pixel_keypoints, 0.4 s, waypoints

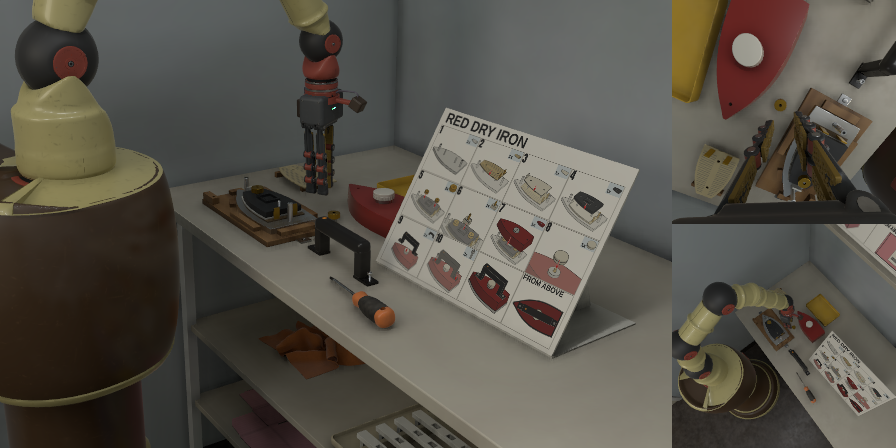R -27 -86 1903, 0 93 37, -45 33 -83, 32. Base. Camera 701, 1 -93 -37

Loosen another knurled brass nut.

R473337500487422491460425508 B500500500
